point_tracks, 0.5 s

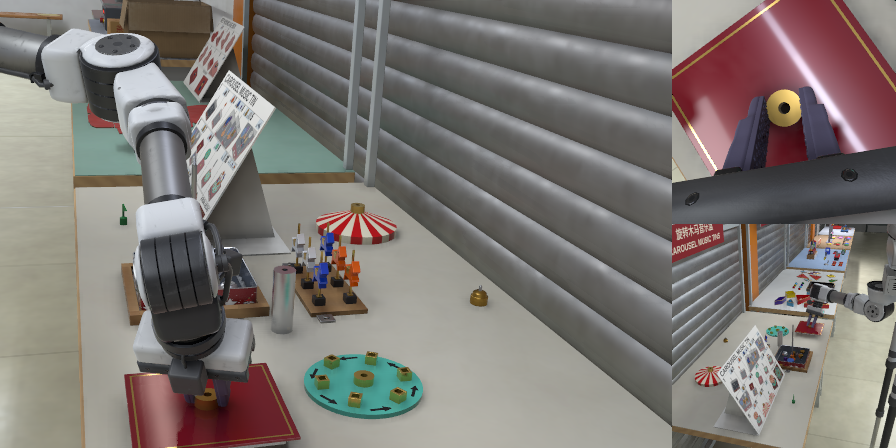R -142 184 882, 0 64 77, 99 9 -7, 25. Base. Camera 509, 7 -95 -31
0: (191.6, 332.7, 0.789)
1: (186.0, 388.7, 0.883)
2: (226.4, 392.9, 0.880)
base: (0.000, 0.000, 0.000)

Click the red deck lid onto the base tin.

0: (199.0, 216.1, 0.836)
1: (203.5, 288.4, 0.923)
2: (220.4, 290.4, 0.921)
